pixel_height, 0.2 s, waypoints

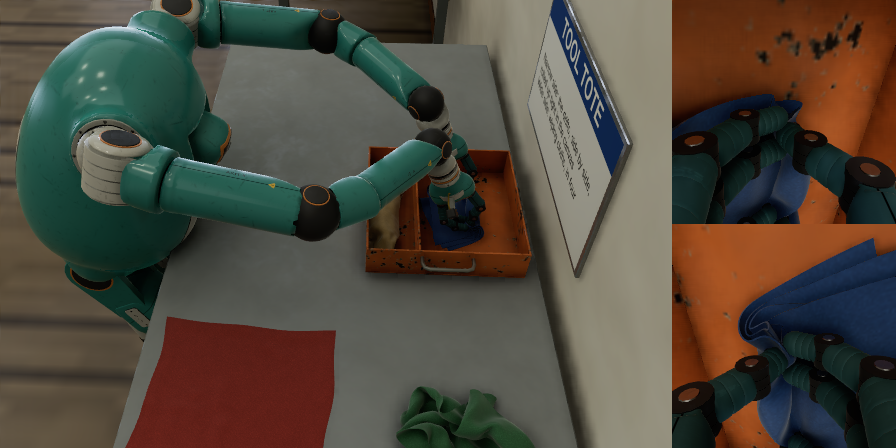R 277 994 987, 42 91 7, -91 41 6, 0, tips 0 -6 145, 12 8 145, -12 6 147. L 279 992 1086, 42 90 -10, 91 -42 1, 0, tips 0 4 146, 12 -6 147, -12 -5 147. Base. Camera 1022, 0 71 70, 100 0 0

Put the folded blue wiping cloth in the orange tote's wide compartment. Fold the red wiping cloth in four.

R467218033t500498498i500504500m500502497 L462186035500500500501t500502496i500497497m500496497 B500500500
